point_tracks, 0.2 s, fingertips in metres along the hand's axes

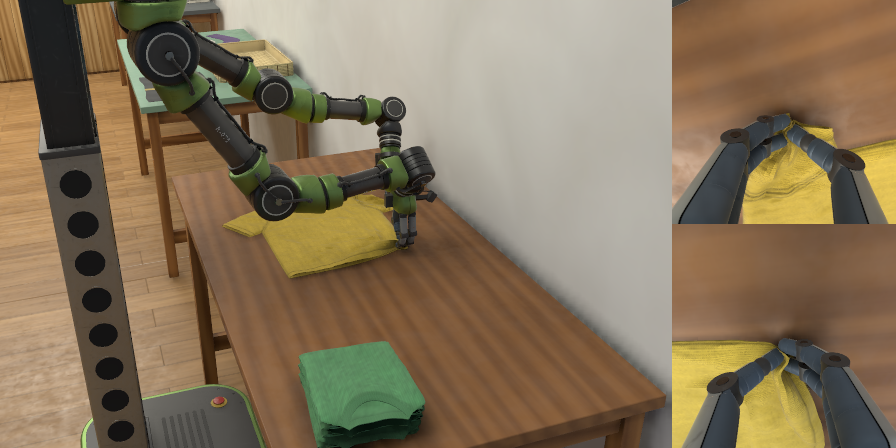R 165 43 1893, 3 90 44, 31 41 -86, 0, tips 0 -9 144, 12 3 146, -12 4 145. L 157 -75 2139, 6 90 44, -7 44 -89, 0, tips 0 12 144, 12 -2 147, -12 -2 145. Base. Camera 876, -3 -90 -43
0: (401.9, 196.1, 1.841)
1: (399.8, 238.6, 1.901)
2: (402.9, 242.0, 1.884)
3 thumb: (0.000, -0.009, 0.144)
4 index: (0.012, 0.003, 0.146)
5 middle: (-0.012, 0.004, 0.145)
10: (389.6, 156.5, 2.086)
11: (390.9, 197.9, 2.130)
12: (390.9, 194.9, 2.148)
13 thumb: (0.000, 0.012, 0.144)
14 index: (0.012, -0.002, 0.147)
15 middle: (-0.012, -0.002, 0.145)
base: (0.000, 0.000, 0.000)

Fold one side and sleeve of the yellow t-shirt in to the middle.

0: (398.9, 196.4, 1.839)
1: (399.6, 238.5, 1.901)
2: (402.7, 241.9, 1.884)
3 thumb: (0.000, 0.021, 0.124)
4 index: (0.012, -0.022, 0.131)
5 middle: (-0.012, -0.020, 0.132)
10: (387.0, 155.2, 2.082)
11: (390.6, 196.2, 2.128)
12: (390.6, 193.1, 2.146)
13 thumb: (0.000, -0.021, 0.124)
14 index: (0.012, 0.025, 0.130)
15 middle: (-0.012, 0.021, 0.131)
